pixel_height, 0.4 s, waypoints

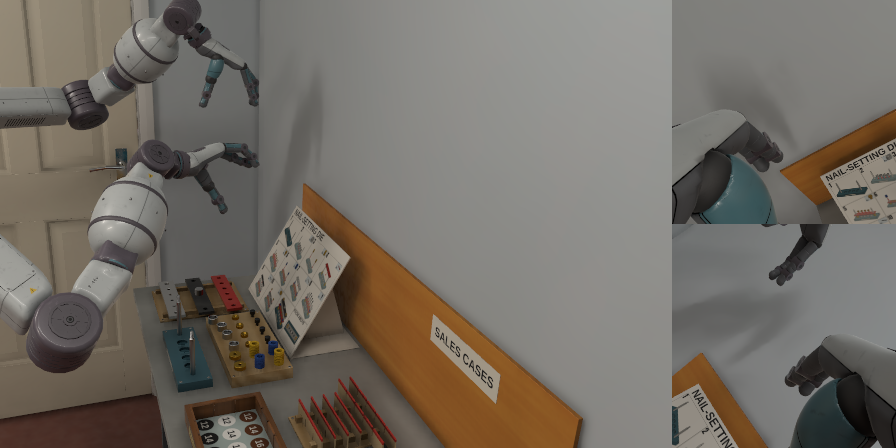R -229 471 1581, 61 72 35, 38 -65 66, 119, tips 21 -14 152, 30 130 154, 6 130 154. L -279 300 1808, 0 100 0, -89 0 -45, 119, tips 22 14 152, 30 -130 154, 6 -130 154. Base. Camera 888, 2 34 94, 100 -5 0

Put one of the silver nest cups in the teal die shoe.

R225215338487524553500t500500500i500500500m500500500 L228100587 B500500500
